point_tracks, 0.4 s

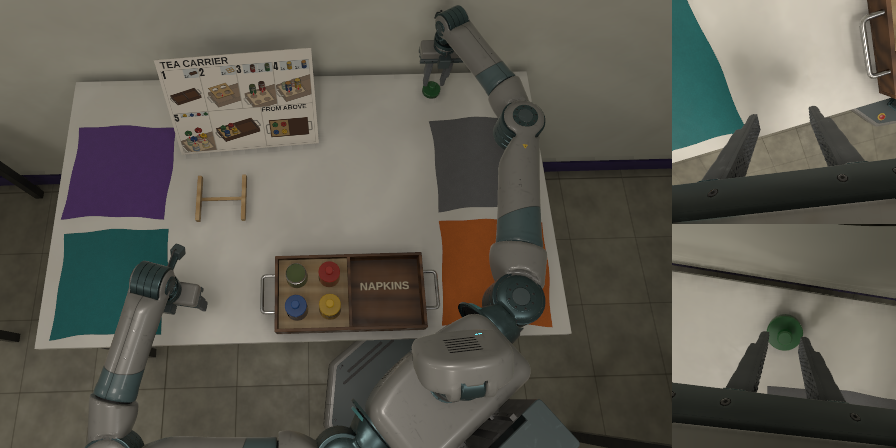R 303 -443 1582, 0 32 95, 100 -3 1, 41. L -365 196 1262, 0 32 95, 99 14 -5, 67. Base. Camera 1417, 0 -32 -95
0: (440.6, 55.3, 1.468)
1: (423.1, 80.0, 1.581)
2: (442.7, 79.5, 1.582)
10: (172.5, 293.4, 1.148)
11: (204.4, 305.0, 1.260)
12: (169.9, 300.0, 1.263)
base: (0.000, 0.000, 0.000)

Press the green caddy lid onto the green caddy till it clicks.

0: (438.5, 61.8, 1.497)
1: (422.0, 85.6, 1.611)
2: (440.2, 85.1, 1.611)
10: (172.5, 293.3, 1.148)
11: (204.5, 304.9, 1.260)
12: (169.9, 299.9, 1.264)
